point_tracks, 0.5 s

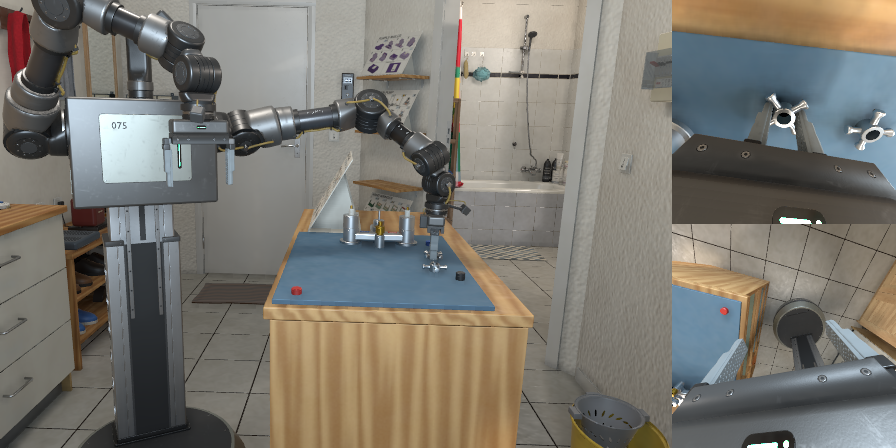R -279 -91 1090, -3 98 21, -90 7 -44, 110. L 284 87 1553, -3 98 21, -15 20 -97, 31. Base. Camera 1292, 3 -98 -21
0: (197.6, 119.0, 1.065)
1: (230.3, 177.6, 1.119)
2: (166.4, 179.7, 1.062)
10: (435.2, 212.4, 1.528)
11: (432.4, 255.0, 1.528)
12: (432.0, 250.5, 1.578)
base: (0.000, 0.000, 0.000)

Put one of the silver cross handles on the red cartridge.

0: (197.6, 119.0, 1.065)
1: (230.4, 177.6, 1.119)
2: (166.4, 179.7, 1.062)
10: (433.0, 195.9, 1.537)
11: (429.7, 237.8, 1.542)
12: (430.4, 234.7, 1.582)
